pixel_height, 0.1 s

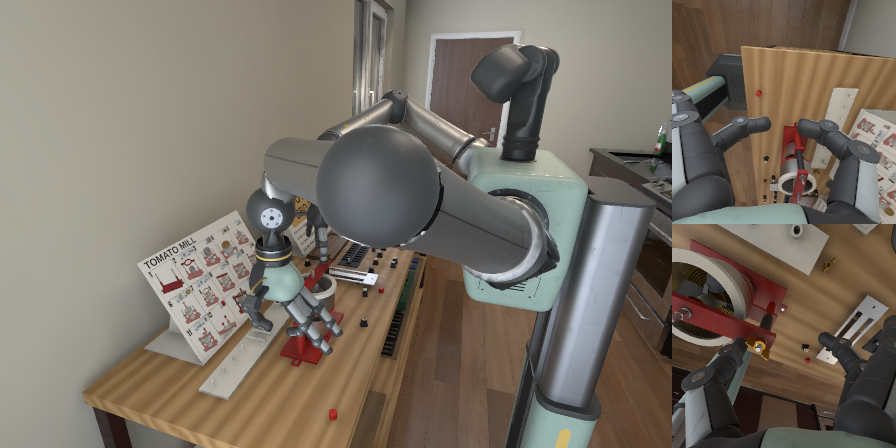R -43 464 987, 1 100 0, -20 0 98, 82, tips 0 -52 145, 23 102 129, 0 48 146, -23 102 129. L -99 422 549, 1 100 1, -94 0 33, 27, tips 0 23 129, 23 -100 131, 0 -21 131, -23 -102 129. Base. Camera 676, 0 36 93, 100 -1 0

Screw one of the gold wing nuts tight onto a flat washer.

R323250214500500500501t500500500i500500501m500500500r500501499 L279331254500500500501t500500500i500497497m500500500r500500500 B500500500
